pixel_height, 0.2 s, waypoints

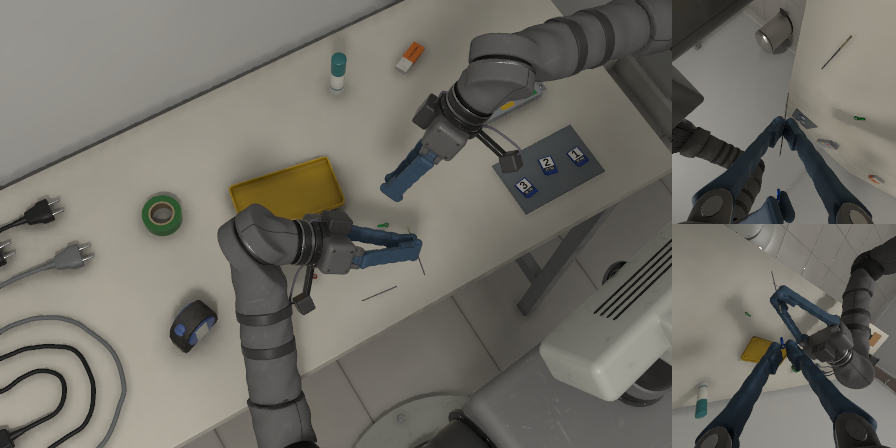R 132 1204 563, -45 86 -25, -33 -42 -84, 6. L 160 1288 503, 90 42 14, -38 56 74, 0. Camera 1388, 4 92 39, 100 -4 0

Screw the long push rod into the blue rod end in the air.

R396187180500500500494 L407239111491495496499
